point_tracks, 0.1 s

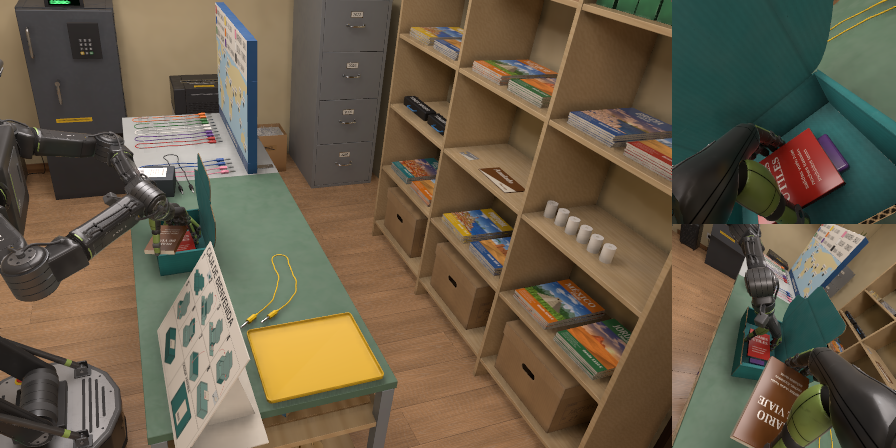R -455 34 1486, -6 80 60, 8 -59 80, 96, tips 15 -18 120, 21 108 123, 4 107 124, -13 107 121, -28 102 104. L -502 58 1786, -8 85 51, -93 12 -35, 90, tips 15 5 125, 21 -99 126, 4 -100 125, -12 -100 122, -28 -97 106. Base. Camera 1899, 7 -85 -52
0: (159.2, 198.5, 1.415)
1: (157.6, 249.3, 1.440)
2: (171.5, 222.8, 1.533)
3: (0.015, -0.018, 0.120)
4: (0.021, 0.108, 0.123)
5: (0.004, 0.107, 0.124)
6: (-0.013, 0.107, 0.121)
7: (-0.028, 0.102, 0.104)
10: (176.4, 208.6, 1.725)
11: (161.2, 243.3, 1.767)
12: (196.2, 238.8, 1.805)
13: (0.015, 0.005, 0.125)
14: (0.021, -0.099, 0.126)
15: (0.004, -0.100, 0.125)
16: (-0.012, -0.100, 0.122)
17: (-0.028, -0.097, 0.106)
base: (0.000, 0.000, 0.000)

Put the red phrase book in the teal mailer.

0: (159.1, 198.4, 1.414)
1: (157.5, 249.1, 1.440)
2: (171.4, 222.8, 1.532)
3: (0.012, -0.007, 0.122)
4: (0.021, 0.101, 0.126)
5: (0.004, 0.101, 0.125)
6: (-0.012, 0.099, 0.123)
7: (-0.028, 0.103, 0.103)
10: (176.3, 208.5, 1.724)
11: (160.3, 243.3, 1.766)
12: (196.9, 238.6, 1.806)
13: (0.015, 0.007, 0.124)
14: (0.021, -0.101, 0.126)
15: (0.004, -0.103, 0.125)
16: (-0.012, -0.103, 0.122)
17: (-0.028, -0.102, 0.104)
